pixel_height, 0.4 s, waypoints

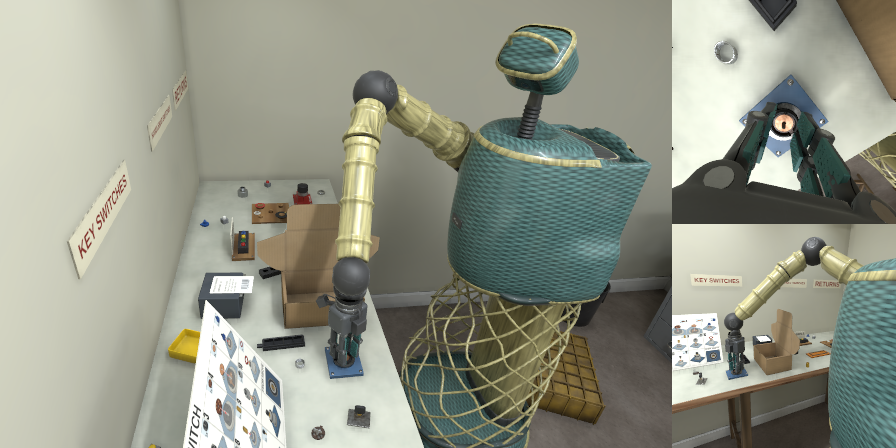R 65 808 768, 0 100 0, 74 0 67, 30. Base. Camera 850, 3 50 86, 100 -5 0

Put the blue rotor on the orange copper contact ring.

R336319132501499500526 B500500500
